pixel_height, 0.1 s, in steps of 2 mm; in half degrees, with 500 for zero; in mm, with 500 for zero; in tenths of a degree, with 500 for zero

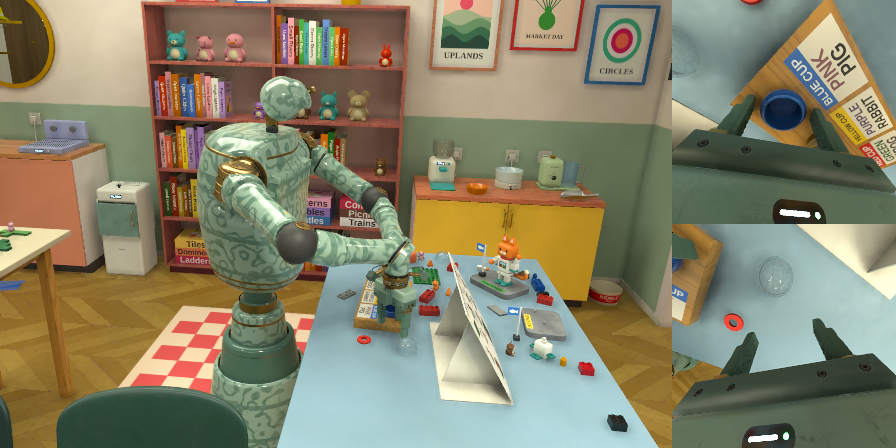R 164 709 1243, 0 100 0, 61 0 -79, 77. L 182 764 1434, 0 100 1, -39 -1 92, 77. Base. Camera 1590, 1 33 95, 100 -2 0

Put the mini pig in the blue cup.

L392300424500496500500 B500500500
